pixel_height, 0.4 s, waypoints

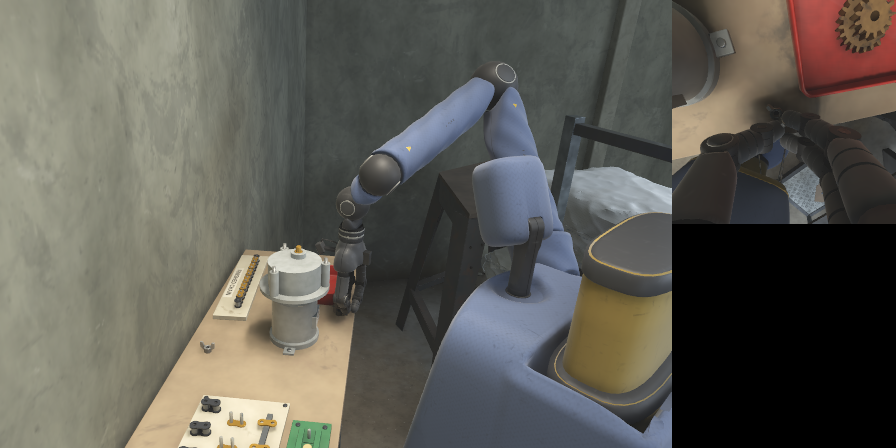R 53 669 1120, 0 100 1, 39 0 92, 0, tips 0 -11 176, 15 7 178, -15 6 177. Base. Camera 695, 1 38 93, 100 -4 0

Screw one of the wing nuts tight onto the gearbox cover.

R347304026500498500500t500507496i500492497m500495498 B500500500
